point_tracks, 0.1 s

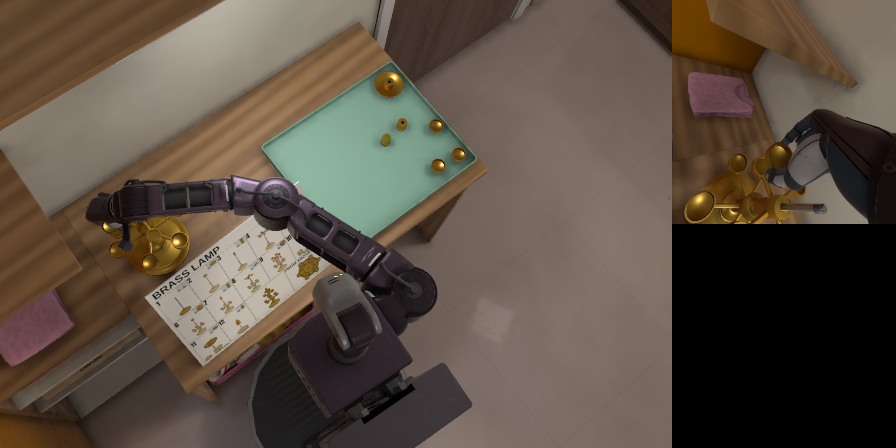R -485 3 1444, -6 31 95, -97 -24 2, 21, tips 13 16 104, 12 61 105, 6 38 53, -8 36 47, -18 35 43. Base. Camera 1688, 6 -31 -95
0: (93.1, 205.4, 1.330)
1: (118.3, 226.7, 1.443)
2: (99.7, 222.1, 1.444)
3: (0.013, 0.016, 0.104)
4: (0.012, 0.061, 0.105)
5: (0.006, 0.038, 0.053)
6: (-0.008, 0.036, 0.047)
7: (-0.018, 0.035, 0.043)
base: (0.000, 0.000, 0.000)

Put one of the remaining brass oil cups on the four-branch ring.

0: (95.8, 206.1, 1.351)
1: (116.7, 226.1, 1.464)
2: (104.8, 223.1, 1.465)
3: (0.014, 0.032, 0.101)
4: (0.015, 0.045, 0.101)
6: (-0.008, 0.035, 0.047)
